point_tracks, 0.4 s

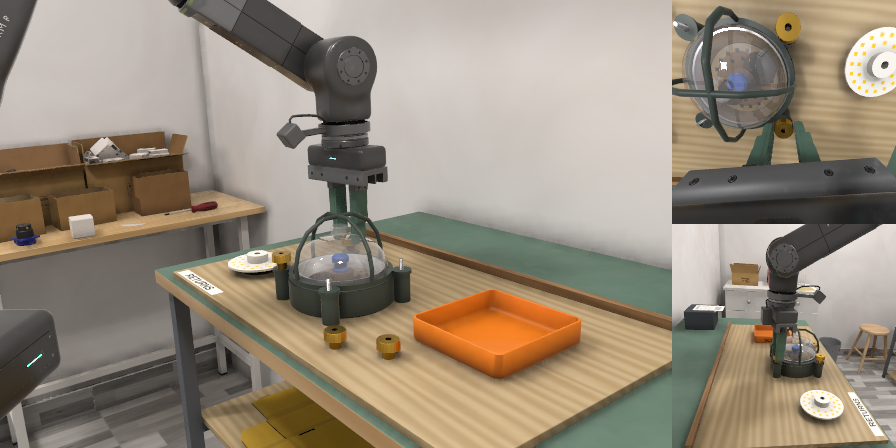R 19 11 860, 5 97 24, -67 -15 73, 26. Camera 298, -5 -97 -24
0: (344.2, 145.0, 0.831)
1: (360.1, 233.5, 0.843)
2: (337.6, 228.4, 0.877)

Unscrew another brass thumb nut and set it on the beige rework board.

0: (344.6, 144.9, 0.830)
1: (354.5, 231.9, 0.853)
2: (343.3, 230.0, 0.866)
